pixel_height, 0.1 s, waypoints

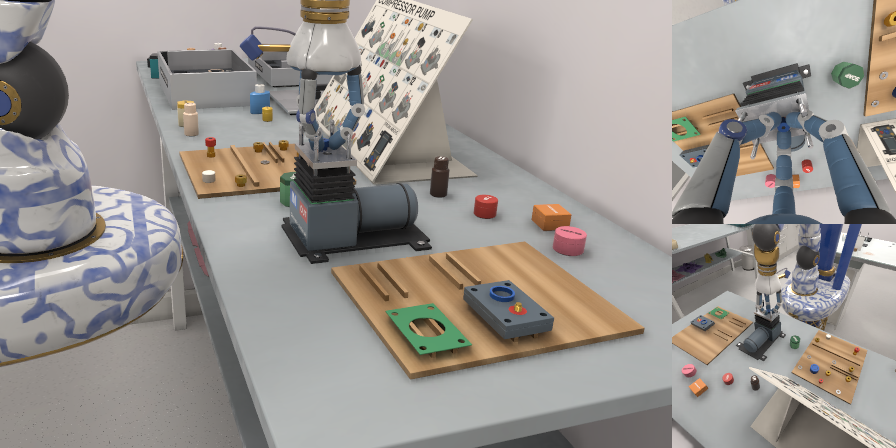R -10 266 888, 0 100 0, 45 0 89, 10, tips 0 -12 147, 10 6 147, -13 7 147. Base. Camera 406, 1 40 92, 100 -3 0

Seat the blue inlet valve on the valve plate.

R321138138500499500490t500502499i498499499m503498499 B500500500
